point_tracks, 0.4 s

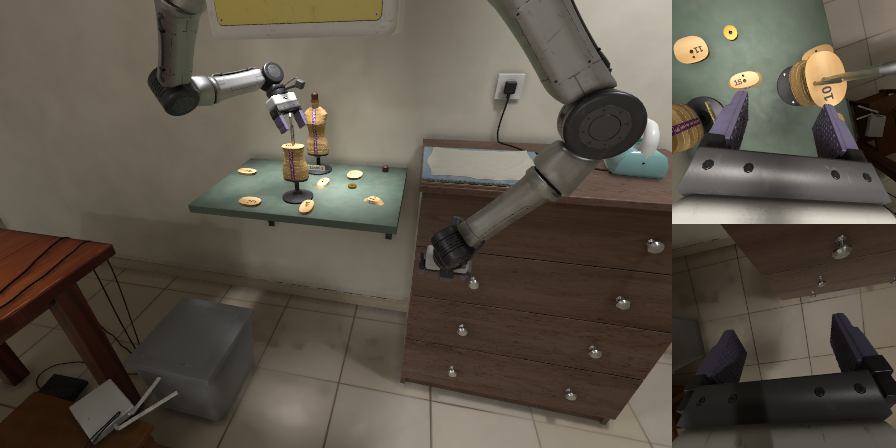R 280 119 873, 16 41 90, 97 10 -22, 94. L -145 -331 1120, 43 89 12, -66 40 -63, 72. Base. Camera 1340, -3 -86 -51
0: (448.1, 253.5, 0.765)
1: (419.3, 265.6, 0.885)
2: (464.4, 271.1, 0.861)
10: (276.1, 91.4, 1.106)
11: (281.7, 127.9, 1.091)
12: (302.0, 122.0, 1.149)
base: (0.000, 0.000, 0.000)

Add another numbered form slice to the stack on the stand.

0: (448.4, 253.4, 0.765)
1: (419.5, 265.6, 0.885)
2: (464.6, 271.1, 0.860)
10: (308.1, 94.5, 1.133)
11: (306.1, 131.4, 1.125)
12: (329.5, 126.8, 1.165)
